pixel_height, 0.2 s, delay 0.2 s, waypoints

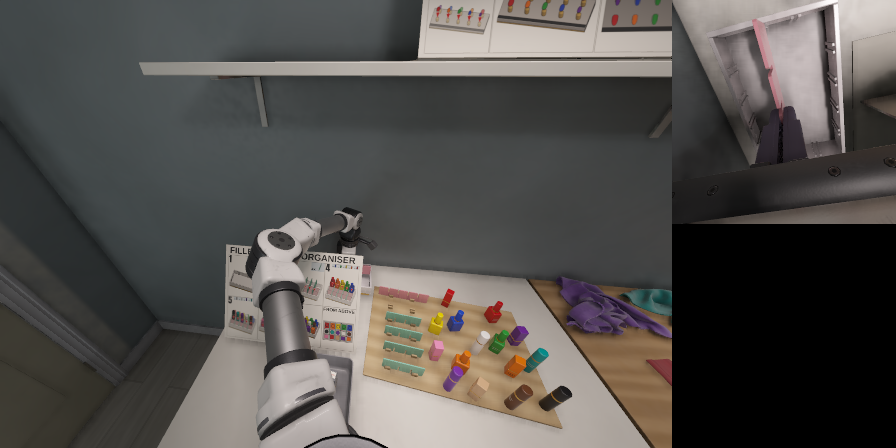R 49 633 621, 0 100 0, -12 0 -99, 2. Base. Camera 711, 0 57 82, 100 0 0

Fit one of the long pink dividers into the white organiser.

R348265077499501500499 B500500500
